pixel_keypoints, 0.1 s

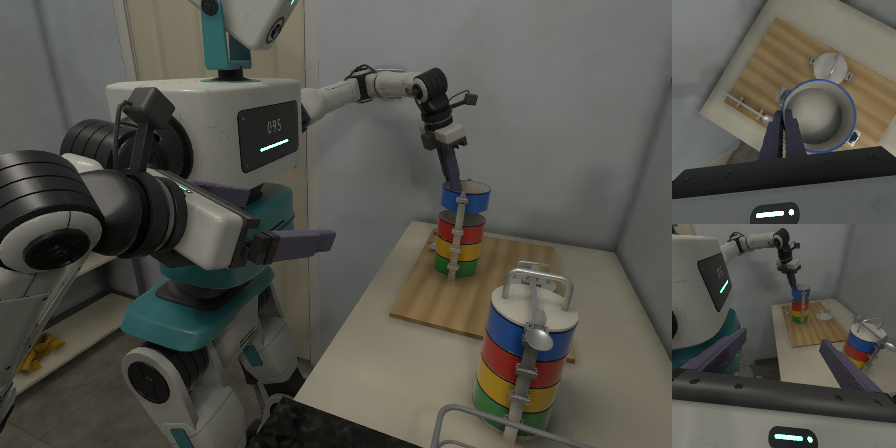R -69 -8 479, 47 0 88, 81 39 -43, 128. L 297 -93 979, 35 82 45, 27 37 -89, 5. Base. Camera 507, 1 -92 -38

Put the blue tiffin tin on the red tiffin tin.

R368486500401457500491526499 L605392509617457512614454505 B500500500
